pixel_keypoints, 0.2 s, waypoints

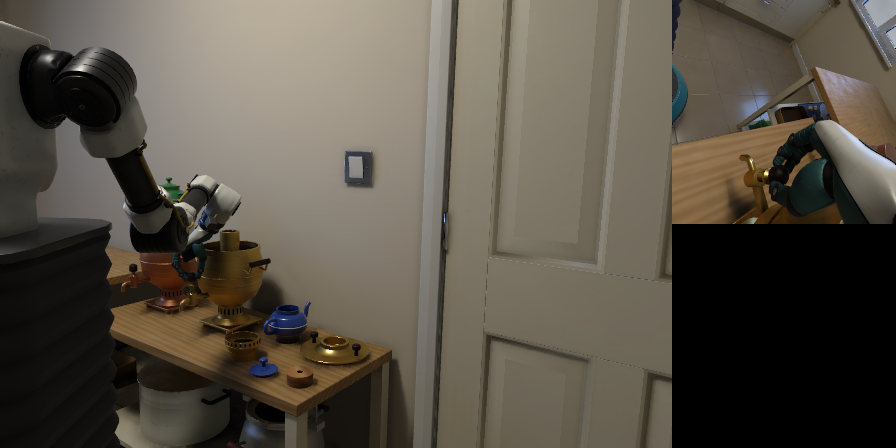R -388 136 1384, 3 95 30, -100 4 -2, 16, tips 16 31 124, 24 61 125, 6 61 125, -10 43 56, -22 42 51. Base. Camera 525, 2 -99 -15

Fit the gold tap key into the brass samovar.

R351518501360580501352581501t501515496i499492498m500492497r500500500l500500500 B500500500
